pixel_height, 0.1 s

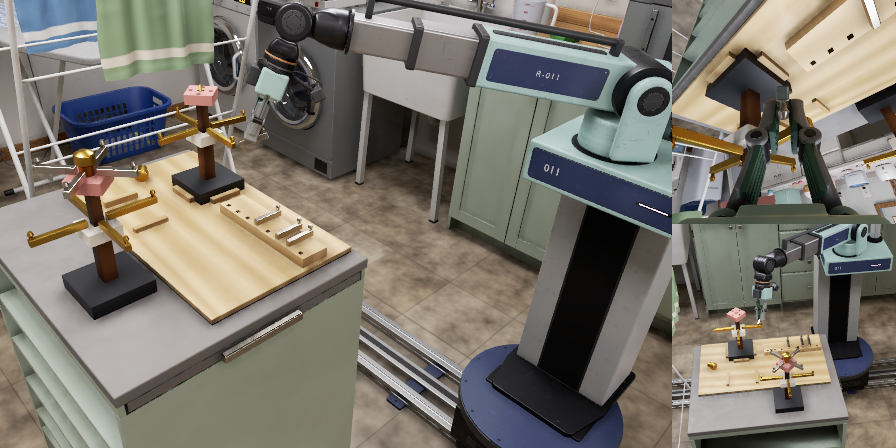R -146 474 1080, -36 92 -14, 10 -11 -99, 9. Base. Camera 635, 2 53 85, 100 -4 0

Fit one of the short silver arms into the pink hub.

R247105210511555487492
